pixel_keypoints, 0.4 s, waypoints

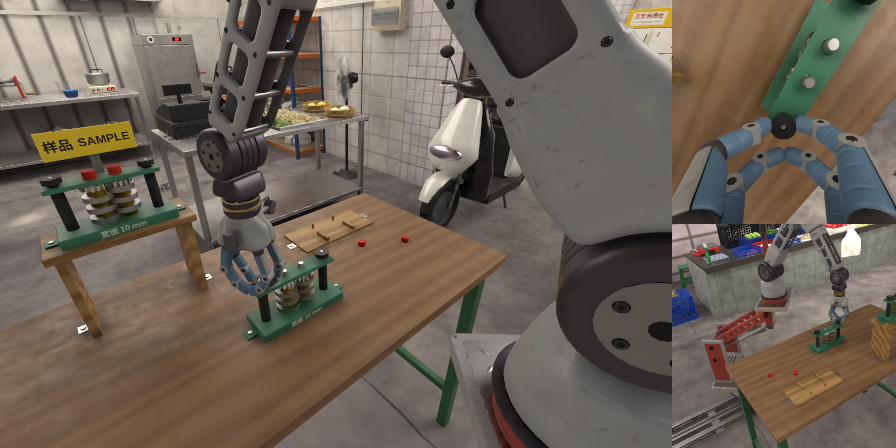R -150 110 611, 1 87 49, 94 15 -29, 23, tips 18 -20 146, 18 19 146, -18 6 141, -18 -6 141. Base. Camera 516, -2 -87 -49

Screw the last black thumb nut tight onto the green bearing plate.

R410502499408581501430590497t500499500i500501500m500501500r500499500 B500500500
